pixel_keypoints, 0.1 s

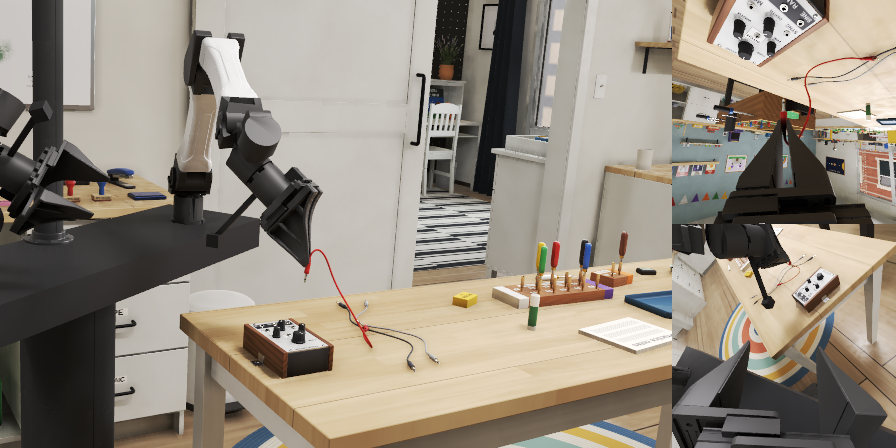R -361 -45 1225, 78 49 39, -11 72 -69, 75. L -52 56 1287, 69 71 -14, 22 -2 97, 6. Camera 475, 7 -98 -21

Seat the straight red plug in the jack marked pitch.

R184391500268422500248488500 L401496490458572488454576492
